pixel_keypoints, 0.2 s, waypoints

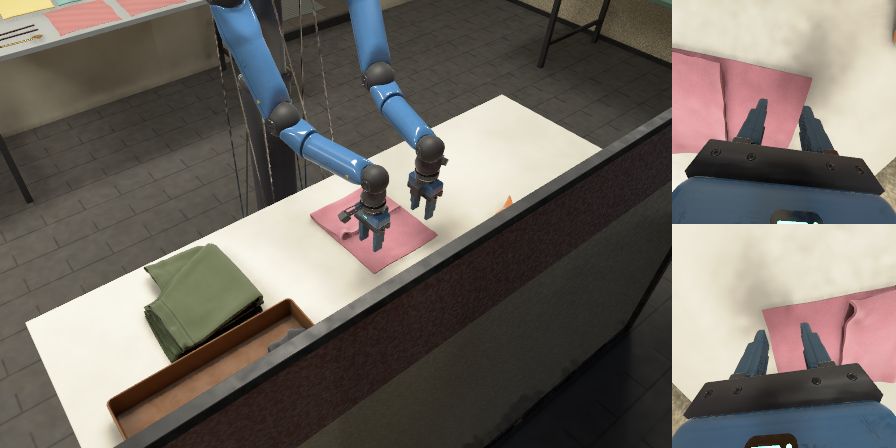R 98 48 1611, 0 72 69, -63 -54 56, 46. L 256 -42 1704, 0 72 69, 63 53 -56, 46. Base. Camera 1246, 0 -72 -69

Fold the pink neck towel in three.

R535478501 L588432501
